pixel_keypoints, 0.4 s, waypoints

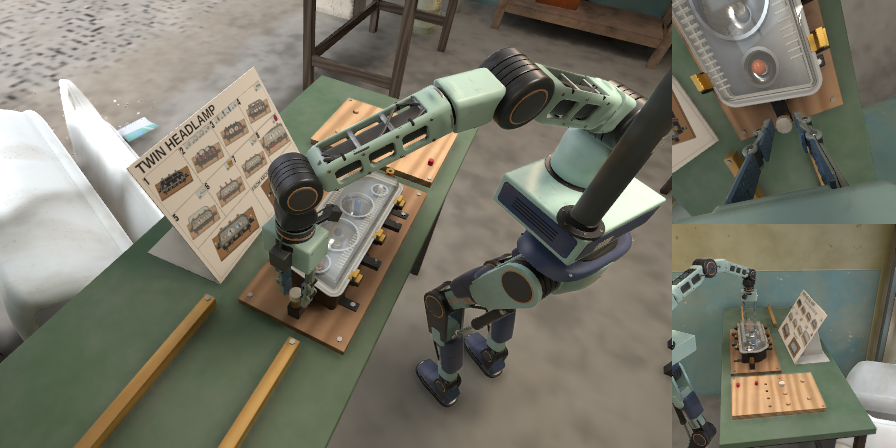R -77 128 807, -7 66 75, 84 45 -32, 36. Base. Camera 765, 6 -67 -74

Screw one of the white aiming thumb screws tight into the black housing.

R459542500445601483474594518
